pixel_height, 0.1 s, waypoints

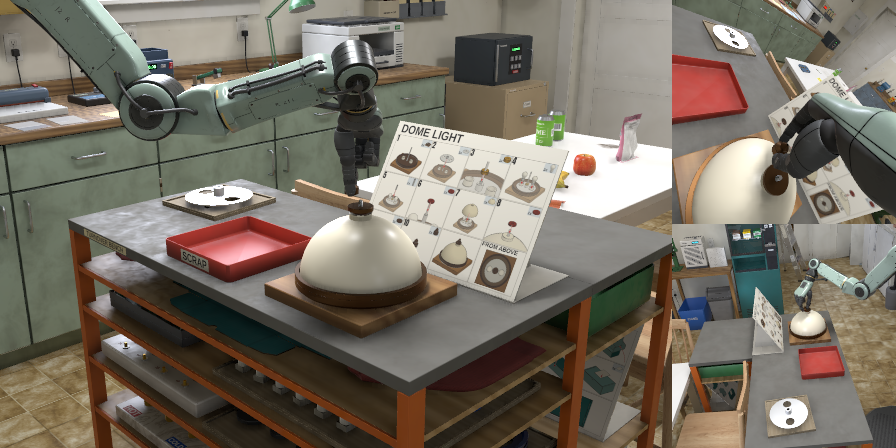R 26 397 1434, -1 100 0, 15 1 99, 9, tips 19 37 148, 21 76 149, 8 54 76, -13 52 67. Base. Camera 606, 0 31 95, 100 1 0

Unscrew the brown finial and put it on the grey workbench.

R339194170501516499491t501511497i501491497m500500500r500499500 B500500500
